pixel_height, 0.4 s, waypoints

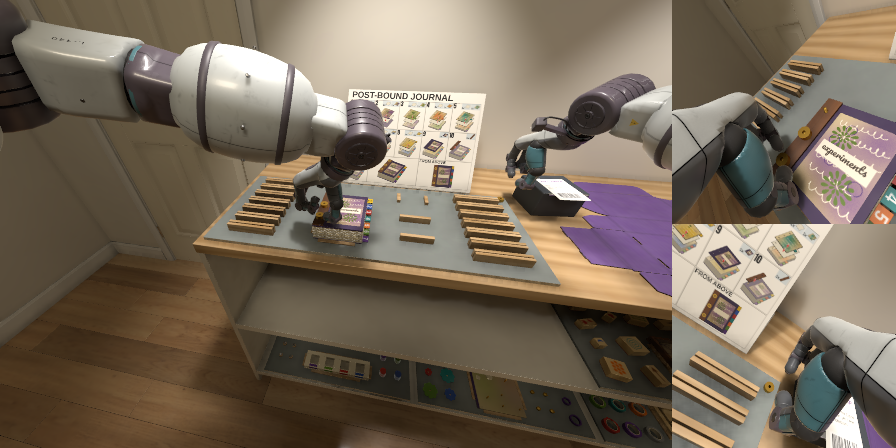R 489 324 611, 0 100 2, 15 -3 99, 16, tips 24 33 134, 26 84 135, 9 54 93. L -42 354 487, 2 100 0, 82 -1 -57, 14, tips 24 -34 133, 26 -82 135, 9 -56 88. Base. Camera 413, 0 61 79, 100 0 0

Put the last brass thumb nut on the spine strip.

R505189048502500499499t500500500i500500500m500500500 L318217057500437502499t500500500i500500500m500501505 B500500500
